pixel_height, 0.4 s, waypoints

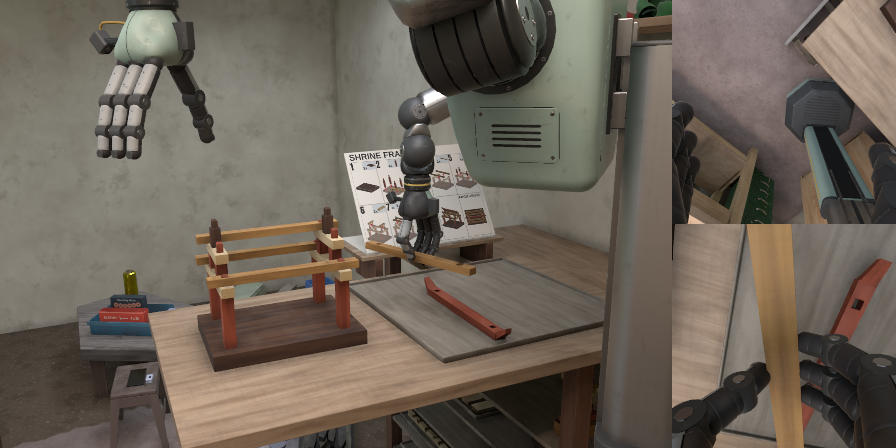R 172 410 1356, 0 100 0, 74 0 67, 18, tips 0 -19 144, 23 17 146, 0 17 146, -23 18 146. L -210 74 758, 0 100 0, 48 0 88, 126, tips 0 76 145, 23 -74 147, 0 -74 147, -23 -74 147. Base. Camera 559, -1 24 97, 100 3 0

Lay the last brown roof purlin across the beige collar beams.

R385199275501454500485t500518492i500489496m500490496r500489496 L165136485 B500500500
